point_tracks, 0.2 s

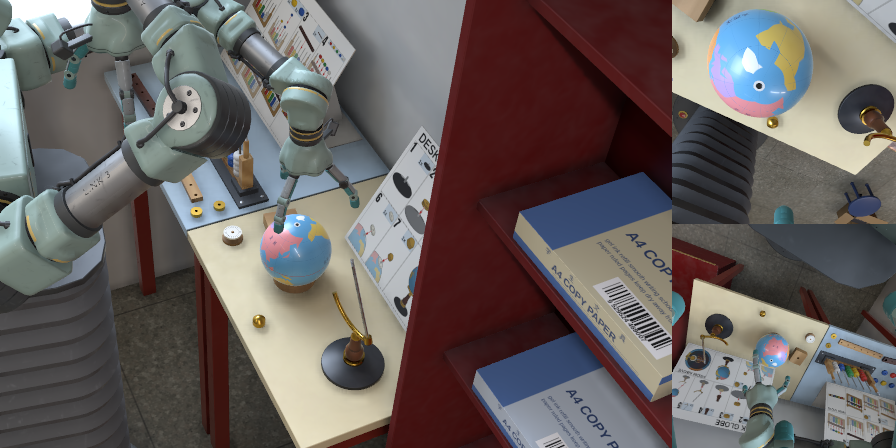R -309 -192 1475, -7 71 70, -27 -69 67, 142, tips 0 -82 147, 71 41 147, -71 41 147. L -56 -41 1886, -3 75 66, 100 4 -1, 142, tips 0 90 141, 76 -44 142, -77 -44 142. Base. Camera 1533, 7 -71 -70
0: (115.0, 20.8, 1.391)
1: (129.6, 125.9, 1.421)
2: (114.7, 58.4, 1.529)
3: (0.000, -0.082, 0.147)
4: (0.071, 0.041, 0.147)
5: (-0.071, 0.041, 0.147)
10: (305.2, 149.3, 1.807)
11: (348.4, 202.4, 1.886)
12: (261.1, 198.9, 1.887)
13: (0.000, 0.090, 0.141)
14: (0.076, -0.044, 0.142)
15: (-0.077, -0.044, 0.142)
base: (0.000, 0.000, 0.000)

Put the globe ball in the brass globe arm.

0: (115.0, 20.8, 1.391)
1: (129.7, 126.0, 1.421)
2: (114.8, 58.5, 1.529)
10: (301.5, 161.1, 1.847)
11: (341.1, 210.0, 1.937)
12: (255.8, 206.9, 1.927)
13: (0.000, 0.091, 0.141)
14: (0.079, -0.046, 0.141)
15: (-0.079, -0.045, 0.141)
